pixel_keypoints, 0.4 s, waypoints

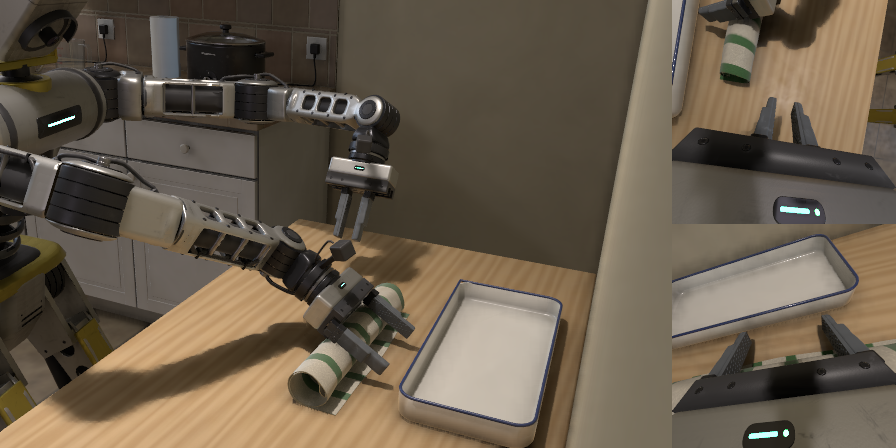R 79 170 997, 77 62 -14, -41 31 -86, 99. L 20 14 1197, -25 96 -15, -91 -18 37, 22. Base. Camera 541, 4 -93 -35

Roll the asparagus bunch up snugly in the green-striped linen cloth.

R478564496557619497527674496 L528412500500508500523515500 B500500500
